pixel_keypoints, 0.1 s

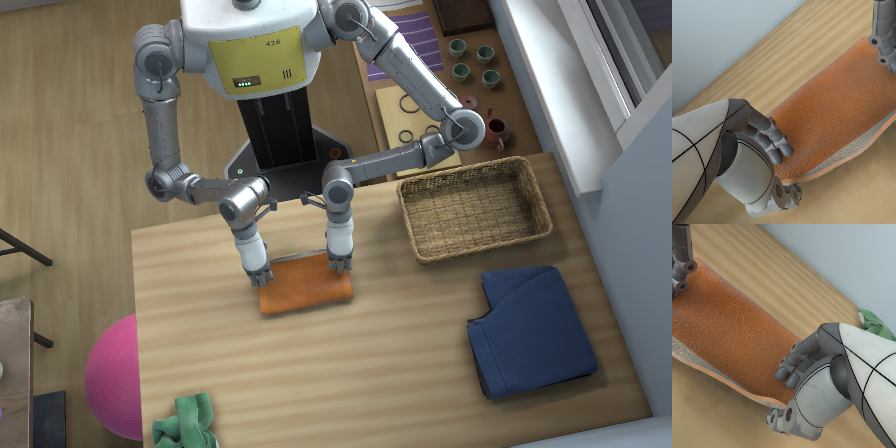R -191 117 1582, 5 34 94, 23 91 -35, 33, tips 15 26 134, 25 76 135, 6 75 135, -12 75 131. L -1 85 1589, 1 35 94, -8 -93 35, 34, tips 15 -26 134, 25 -76 135, 7 -75 135, -11 -75 131. Base. Camera 1534, -4 -38 -92

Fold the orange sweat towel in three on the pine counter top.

R421543501427551500431575502t501504500i500496500m500495500r500495500 L498523501498533500499556502t501497500i500504500m500505500r500505500 B500500500
